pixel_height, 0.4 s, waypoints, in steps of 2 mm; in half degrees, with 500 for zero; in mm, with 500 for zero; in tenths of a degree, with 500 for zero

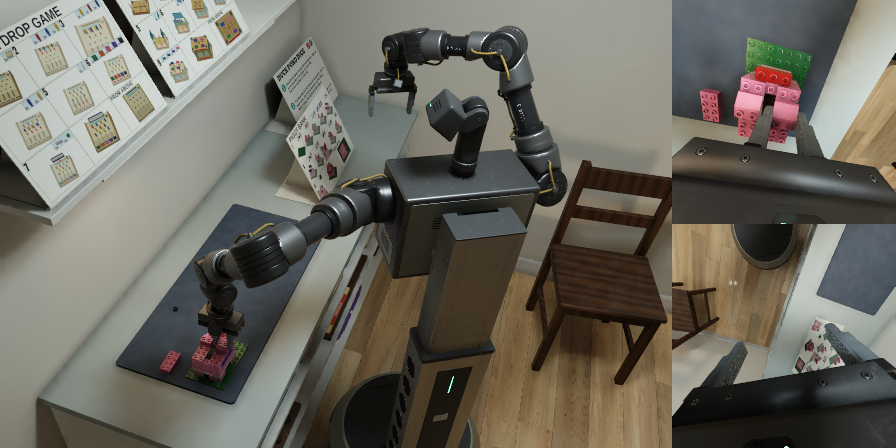R 225 968 1648, 0 100 0, -97 0 -22, 110. L -217 1356 1056, 0 100 0, 95 0 -32, 31. Base. Camera 2266, 4 66 75, 100 -6 0

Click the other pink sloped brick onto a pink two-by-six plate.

R389110649 L222342453500500500470 B500500500
